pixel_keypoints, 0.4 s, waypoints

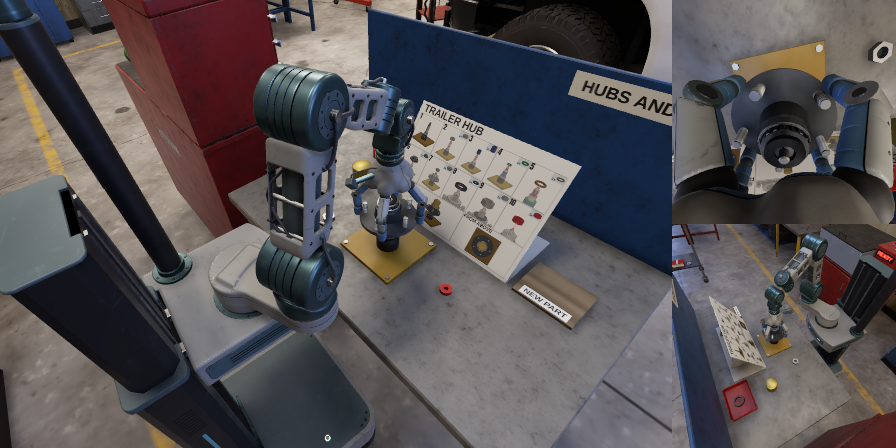R 128 -26 892, 8 71 70, 30 -69 66, 130, tips 0 -74 158, 75 0 158, 0 75 158, -74 0 158. Base. Camera 742, -8 -71 -70

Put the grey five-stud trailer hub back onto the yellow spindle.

R551434514545520520556464507t500539497i440500490m500441490r558500490
